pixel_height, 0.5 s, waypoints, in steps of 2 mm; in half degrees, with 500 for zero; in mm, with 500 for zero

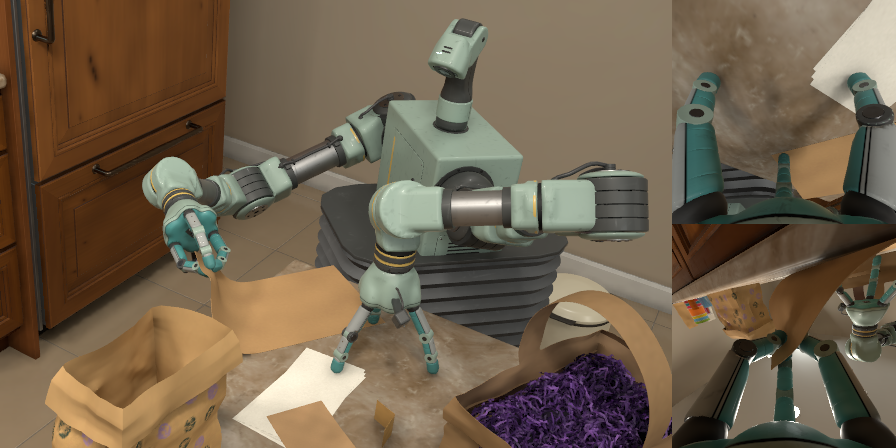R -123 729 1117, 41 12 -90, 71 -66 24, 0, tips 0 -5 147, 2 5 144, -7 6 147. L 153 786 1023, 1 100 -3, -81 0 -58, 142, tips 0 82 147, 72 -41 147, -72 -41 147. Camera 1711, 5 49 87, 99 -11 0

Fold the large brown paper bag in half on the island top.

R236246505484497546547t500533475i470478468m537478464 L381349460497500499492t500500500i500500500m509504503
